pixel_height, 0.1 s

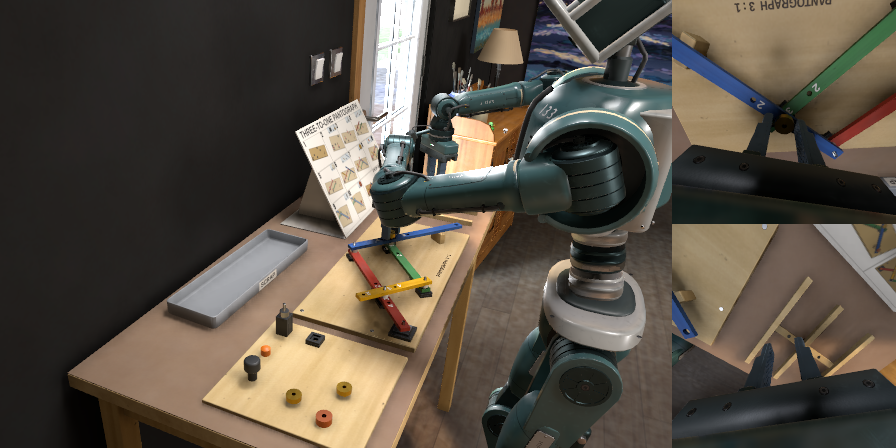R 301 544 1455, 0 100 0, -45 0 89, 30. L 159 585 1202, 0 100 0, -64 0 -76, 31. Base. Camera 642, 2 43 90, 100 -4 0

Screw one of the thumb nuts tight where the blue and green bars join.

R434179099 L390230058500439500500 B500500500
